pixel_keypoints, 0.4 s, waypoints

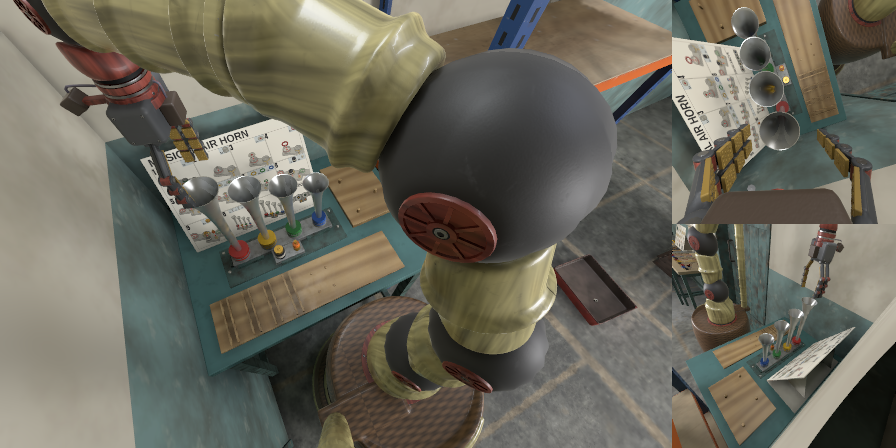R -270 -87 518, -1 50 86, 15 86 -50, 102. Camera 783, 0 -51 -86

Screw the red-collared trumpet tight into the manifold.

R360376397391416423387500413
